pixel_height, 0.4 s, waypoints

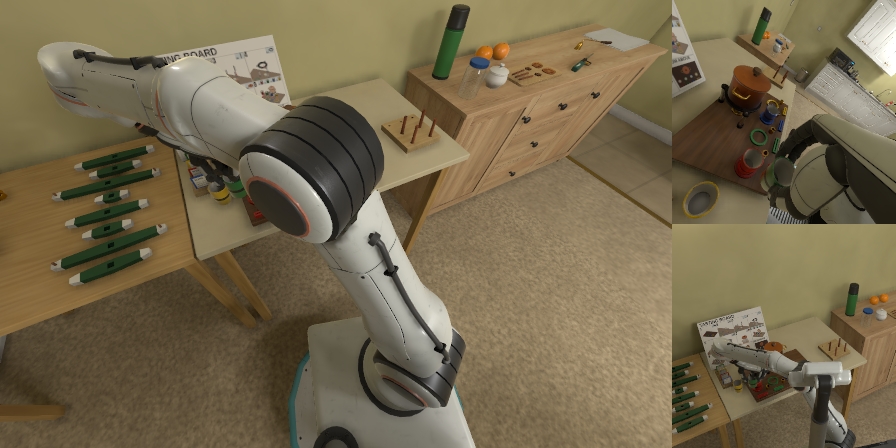R -246 454 456, -1 100 0, 95 1 31, 42, tips 21 34 177, 34 97 178, 9 98 178, -14 61 80, -31 59 72. Base. Camera 614, 0 82 58, 100 0 0

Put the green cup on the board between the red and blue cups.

R265157163499528499485t501513498i499492498m500494498r500501499l501499500 B500500500
